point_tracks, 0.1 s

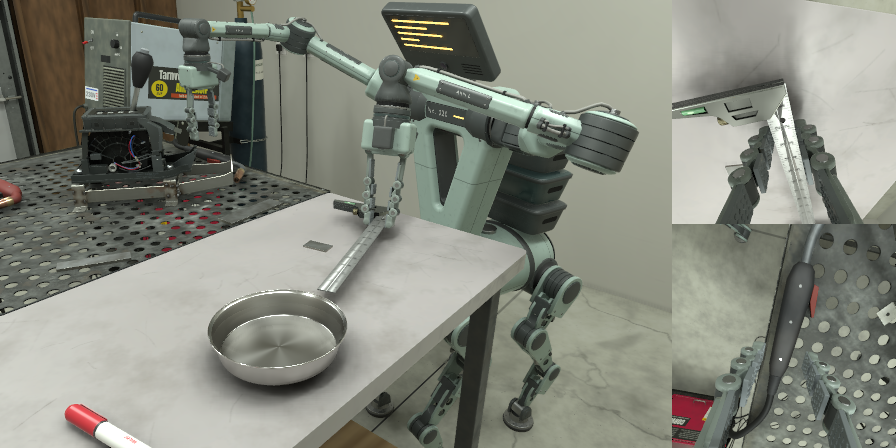R -337 -238 1385, -1 92 39, -64 29 -71, 45. L 77 -16 956, -10 98 17, 93 15 -33, 25. Camera 400, 1 -92 -39
0: (198.4, 81.4, 1.338)
1: (213.0, 127.4, 1.408)
2: (192.0, 131.8, 1.362)
10: (387.0, 145.3, 0.936)
11: (391.4, 215.8, 0.949)
12: (366.7, 212.0, 0.963)

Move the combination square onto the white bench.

10: (394.6, 148.9, 0.933)
11: (392.2, 218.4, 0.950)
12: (381.2, 216.8, 0.957)
